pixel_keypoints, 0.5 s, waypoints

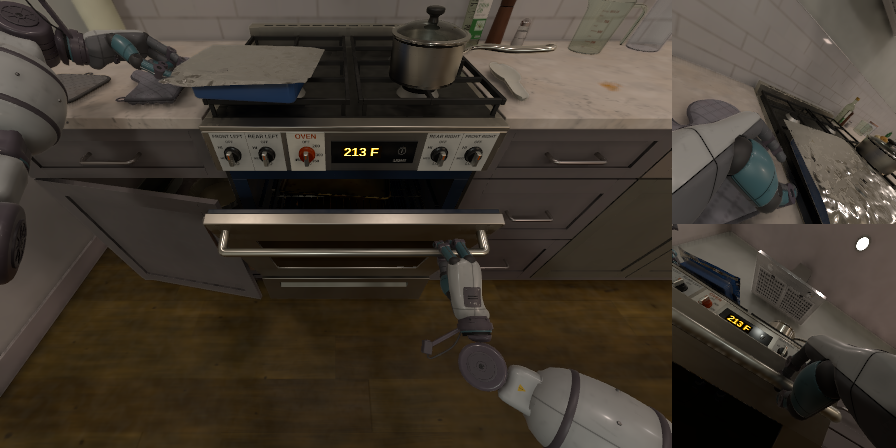R 264 67 648, 0 -48 88, 0 -88 -48, 0, tips 22 53 151, 34 70 154, 6 63 153. L -388 -374 635, 88 41 26, -13 72 -68, 23, tips 21 -28 153, 22 -88 155, 9 -54 93. Base. Head 0 49. Camera 1214, 0 -66 -75

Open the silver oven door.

R628686477607619473609611470t504527486i496484494m501488494 L288227499335275496347265503t500500500i500500500m500500500 B500500500
